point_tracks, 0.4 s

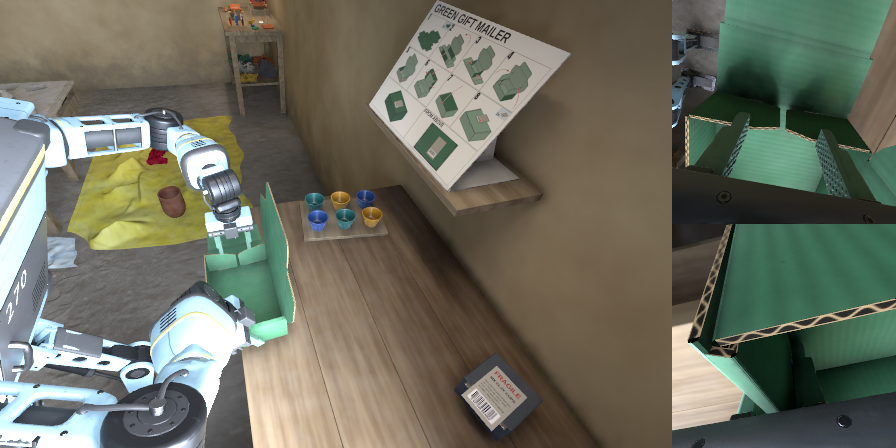R -188 271 785, 38 55 74, -33 -67 67, 15. L -281 64 910, -6 73 68, 94 -18 28, 63. Base. Camera 1553, 6 -72 -69
0: (224.9, 319.1, 0.696)
1: (257.8, 342.6, 0.773)
2: (255.3, 329.4, 0.797)
10: (227.0, 213.6, 0.829)
11: (249.2, 243.1, 0.922)
12: (218.5, 249.0, 0.899)
base: (0.000, 0.000, 0.000)

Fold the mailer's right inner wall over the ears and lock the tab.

0: (224.7, 318.8, 0.695)
1: (257.3, 339.6, 0.777)
2: (255.9, 332.1, 0.790)
10: (228.1, 216.6, 0.837)
11: (249.4, 245.4, 0.930)
12: (219.4, 251.2, 0.907)
base: (0.000, 0.000, -0.001)
